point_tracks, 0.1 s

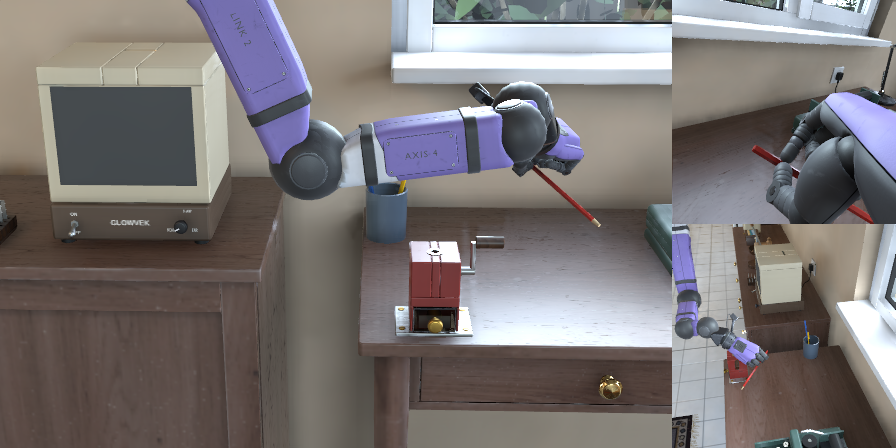R 294 -82 1470, -14 58 80, 81 -40 43, 0, tips 18 38 104, 20 54 103, 7 33 73, -8 29 66, -17 31 58. Base. Camera 655, -1 -93 -36
0: (556.0, 114.9, 1.374)
1: (525.7, 170.7, 1.466)
2: (535.4, 165.7, 1.474)
3: (0.018, 0.038, 0.104)
4: (0.020, 0.054, 0.103)
5: (0.007, 0.033, 0.073)
6: (-0.008, 0.029, 0.066)
7: (-0.017, 0.031, 0.058)
base: (0.000, 0.000, 0.000)

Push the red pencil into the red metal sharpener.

0: (555.6, 107.2, 1.352)
1: (525.6, 155.9, 1.454)
2: (536.7, 151.3, 1.460)
3: (0.018, 0.042, 0.101)
4: (0.021, 0.051, 0.101)
6: (-0.008, 0.030, 0.065)
7: (-0.017, 0.031, 0.059)
